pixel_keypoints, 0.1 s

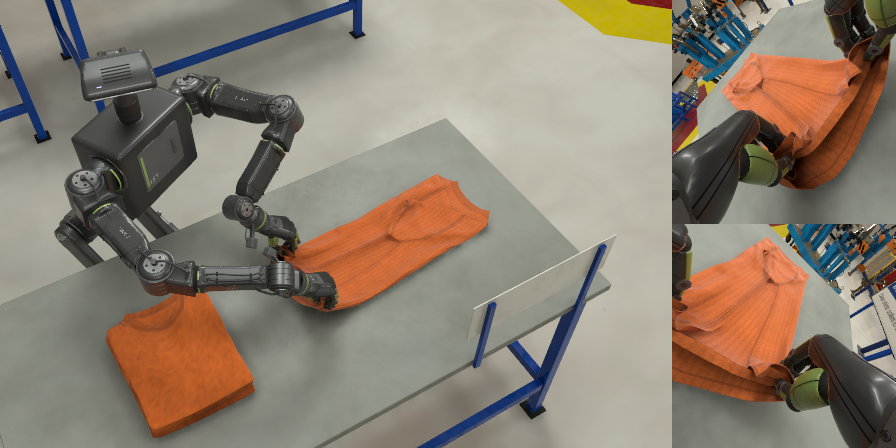R -45 199 1972, 2 64 77, 86 -41 32, 0, tips 17 45 121, 22 59 126, 4 57 124, -12 54 122, -28 55 109. L -144 79 2080, 1 64 77, -98 16 -12, 0, tips 17 -45 122, 21 -60 126, 4 -58 124, -13 -54 122, -28 -56 109. Base. Camera 1721, -1 -64 -77

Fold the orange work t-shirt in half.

R480571500t501512495i499488496m500497499r500501500l500501500 L445500500444542500451540500t500487494i499513495m500503499r500500500l500499500 B500500500
